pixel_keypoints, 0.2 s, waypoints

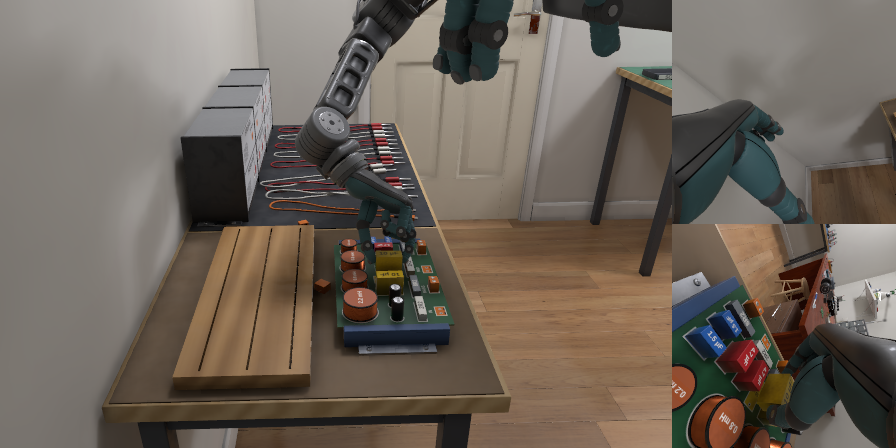R 85 50 879, 2 99 -16, 100 -1 1, 22, tips 15 21 124, 15 71 125, 6 45 64, -10 42 56. L 119 -107 326, 1 89 45, 90 -21 38, 96, tips 15 12 123, 21 -106 124, 4 -106 125, -13 -107 122. Base. Camera 514, -1 -89 -45

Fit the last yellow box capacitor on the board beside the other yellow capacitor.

R549438500542546501560546501t501514497i502486497m500500500r500500500 L734058500 B500500500
